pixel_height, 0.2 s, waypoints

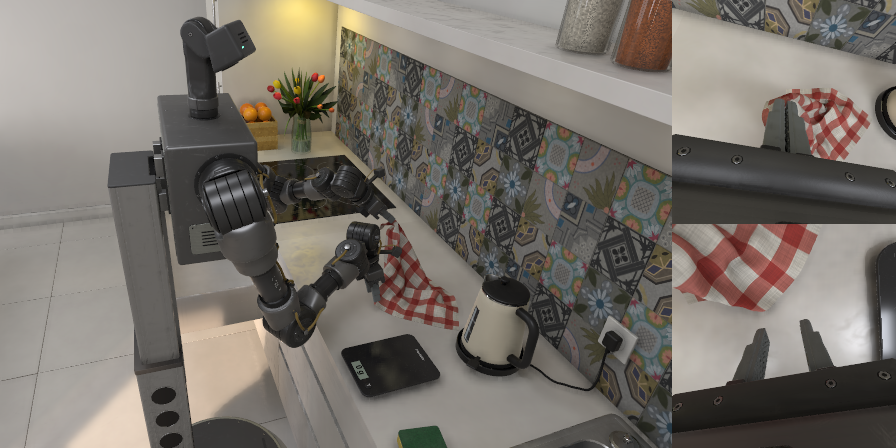R 160 889 1156, 23 97 8, 34 0 -94, 36. L 210 741 1344, 70 67 25, 34 0 -94, 2. Base. Camera 1323, 3 50 87, 100 -6 0

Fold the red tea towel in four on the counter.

R372292434 L393217576500503501498 B500500500
